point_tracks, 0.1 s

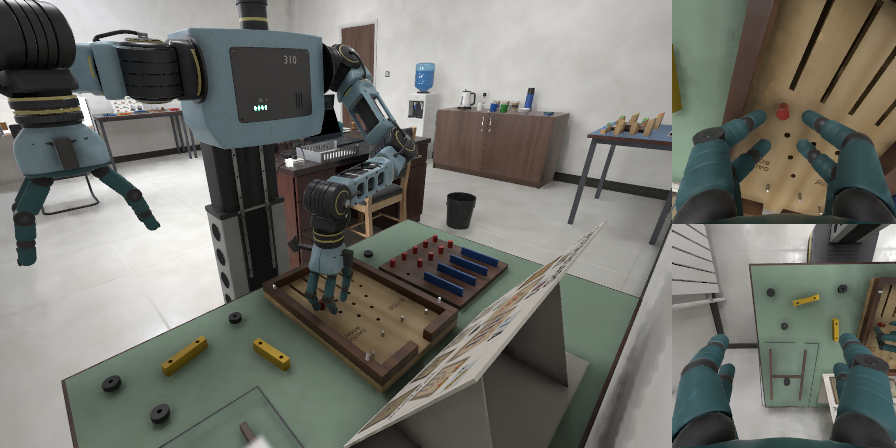R -313 10 425, 2 91 41, 74 -29 61, 112, tips 19 -66 131, 19 66 131, -19 66 131, -19 -66 131. L -11 158 692, 2 92 39, 43 -36 83, 36, tips 19 26 130, 19 -26 131, -19 -23 131, -19 22 131. Base. Camera 1256, -2 -91 -41
0: (56.5, 135.1, 0.375)
1: (23.5, 247.9, 0.385)
2: (146.5, 216.3, 0.465)
3: (0.019, -0.066, 0.131)
4: (0.019, 0.066, 0.131)
5: (-0.019, 0.066, 0.131)
6: (-0.019, -0.066, 0.131)
10: (328.1, 247.4, 0.644)
11: (335.4, 291.4, 0.715)
12: (323.5, 306.1, 0.669)
13: (0.019, 0.026, 0.130)
14: (0.019, -0.026, 0.131)
15: (-0.019, -0.023, 0.131)
16: (-0.019, 0.022, 0.131)
base: (0.000, 0.000, 0.000)

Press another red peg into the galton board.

0: (56.5, 135.3, 0.375)
1: (23.2, 248.1, 0.385)
2: (146.4, 216.6, 0.465)
10: (341.5, 231.1, 0.649)
11: (349.6, 276.7, 0.718)
12: (334.4, 289.1, 0.677)
15: (-0.019, -0.026, 0.131)
16: (-0.019, 0.025, 0.131)
